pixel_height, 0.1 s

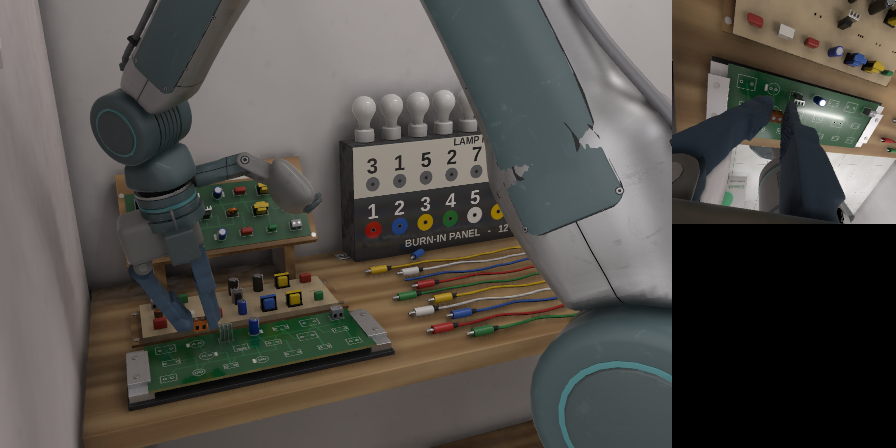R -168 335 669, 13 98 16, 94 -17 30, 15. Base. Camera 398, -1 32 95, 100 3 0

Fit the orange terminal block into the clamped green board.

R180343051499500500494 B500500500
